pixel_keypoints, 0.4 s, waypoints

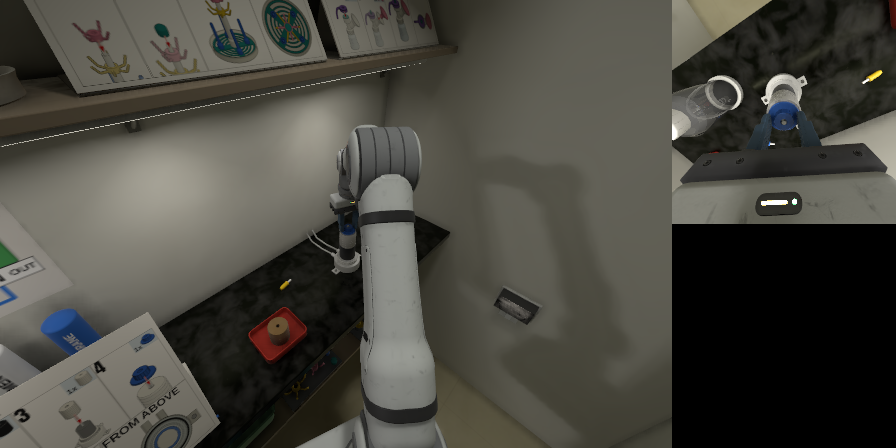R 39 6 892, -1 79 61, -92 23 -30, 36. Base. Camera 726, 0 -79 -61

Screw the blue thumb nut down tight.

R512454501513494515509509486 B500500500
